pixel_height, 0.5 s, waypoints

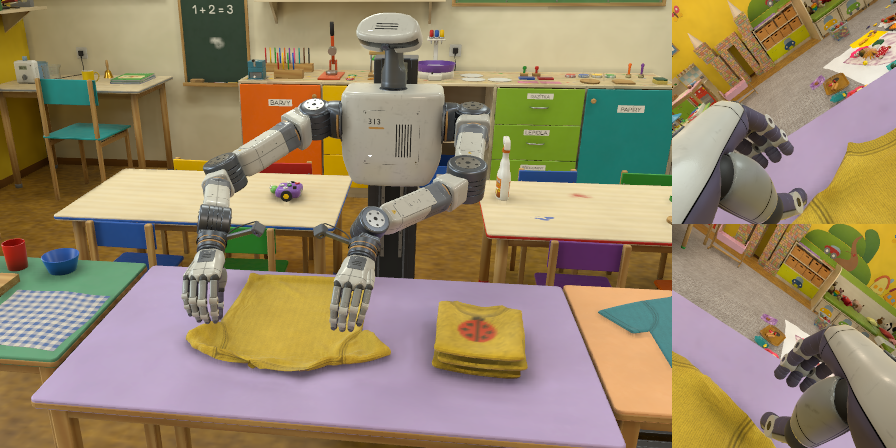R -252 659 1173, 7 92 -38, -7 -37 -93, 35, tips 15 22 125, 21 72 126, 4 72 125, -12 72 122, -28 74 109. L 2 658 1138, -17 92 -34, 17 37 91, 35, tips 15 -22 124, 21 -72 125, 4 -72 125, -13 -72 122, -27 -75 109. Camera 752, 0 37 93, 100 1 0

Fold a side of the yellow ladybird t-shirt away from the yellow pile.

R215258187511470505501t500500500i500500500m500500500r500500500l500499500 L384264180517547488501t500500500i500500500m500499500r500500500l500500500
